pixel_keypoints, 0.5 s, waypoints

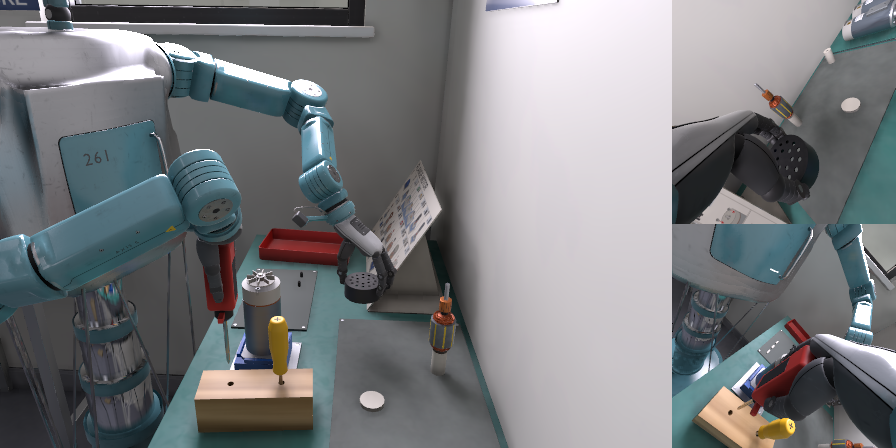R -175 90 731, -2 90 43, -5 -43 90, 36, tips 15 19 124, 24 70 125, 6 70 126. L 53 120 976, -2 92 38, -90 -18 39, 67, tips 15 -7 124, 24 -88 125, 6 -89 125. Base. Camera 619, 1 -93 -38

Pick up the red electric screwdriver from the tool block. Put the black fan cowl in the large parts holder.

R378478499383596509387575490t502531491i498485496m499484494 L550561559532628552563641559t503466495i499516499m500517497 B500500500
